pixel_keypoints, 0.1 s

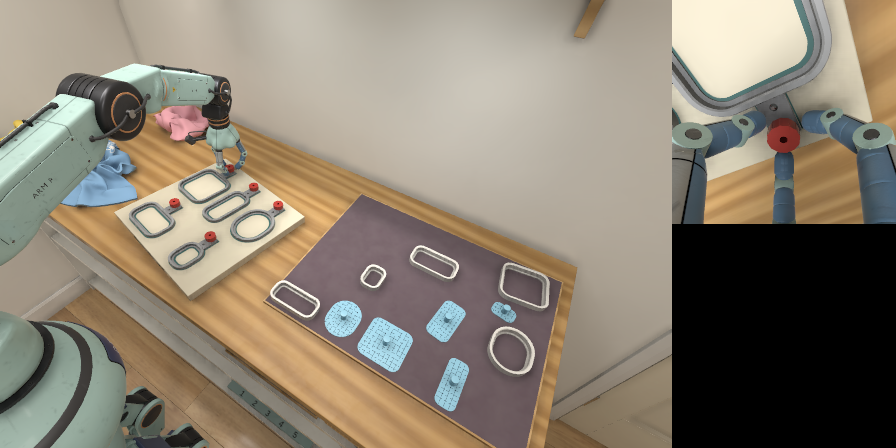R -338 -181 1092, -5 69 72, 14 -71 69, 36, tips 0 -26 147, 23 13 146, -22 13 146. Base. Camera 1551, 4 -69 -72

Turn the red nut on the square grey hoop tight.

R386364500394421501392405499t500499500i500500500m500501500 B500500500
